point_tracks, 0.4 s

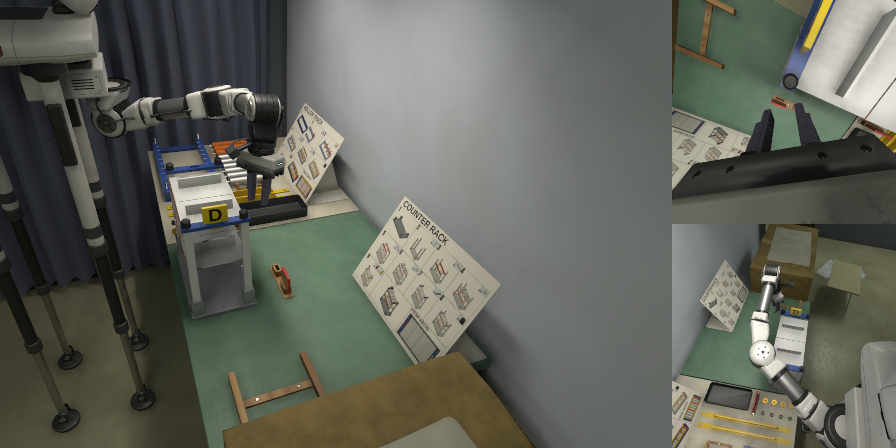R -196 -66 1125, -14 89 44, -86 -33 38, 30. Base. Camera 908, 6 -84 -55
0: (260.2, 151.0, 1.072)
1: (265.1, 199.9, 1.116)
2: (249.1, 193.8, 1.135)
base: (0.000, 0.000, 0.000)

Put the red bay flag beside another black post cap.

0: (269.2, 173.7, 1.127)
1: (275.6, 219.6, 1.168)
2: (257.4, 216.2, 1.175)
